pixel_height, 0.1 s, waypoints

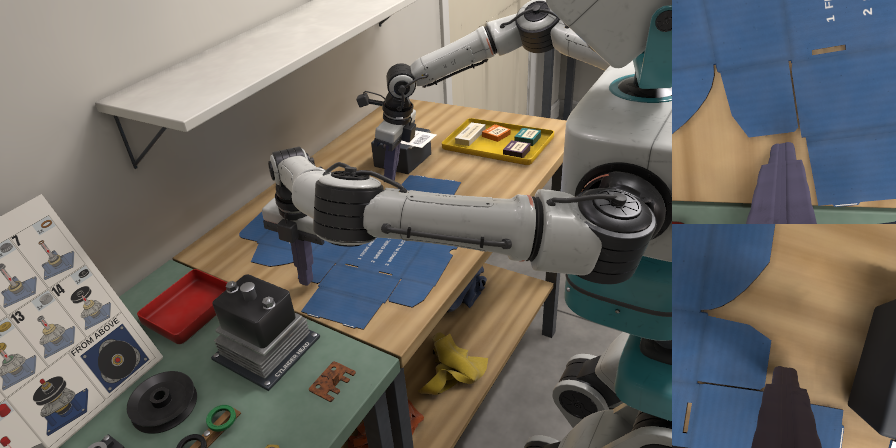R 23 730 1259, -19 98 10, 49 0 87, 0. L -173 732 910, -7 100 4, 87 8 -49, 0. Base. Camera 761, -8 56 83, 99 15 0

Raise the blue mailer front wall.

R389179025499500499500 L306278023500500500501 B500500500
